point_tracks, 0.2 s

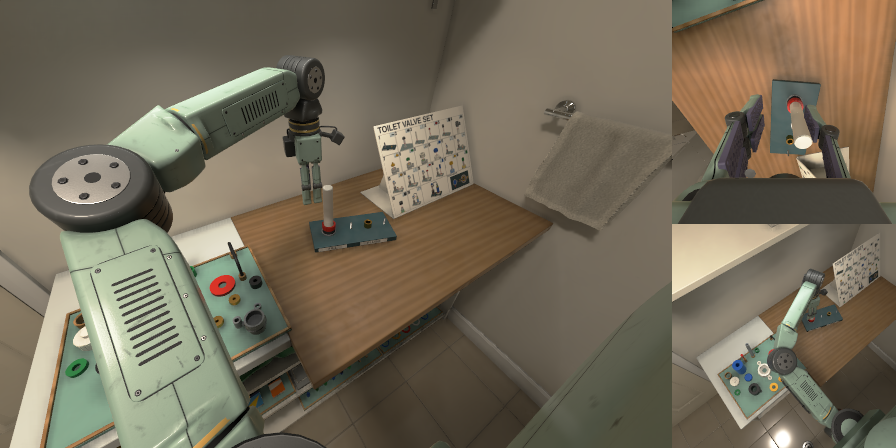R -66 -84 634, 0 76 65, -28 -62 73, 51. Base. Camera 1342, 0 -76 -64
0: (304.7, 142.2, 0.556)
1: (311.5, 196.9, 0.608)
2: (305.6, 181.7, 0.660)
base: (0.000, 0.000, 0.000)

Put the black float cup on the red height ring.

0: (285.2, 153.8, 0.533)
1: (293.1, 209.9, 0.583)
2: (289.9, 193.1, 0.637)
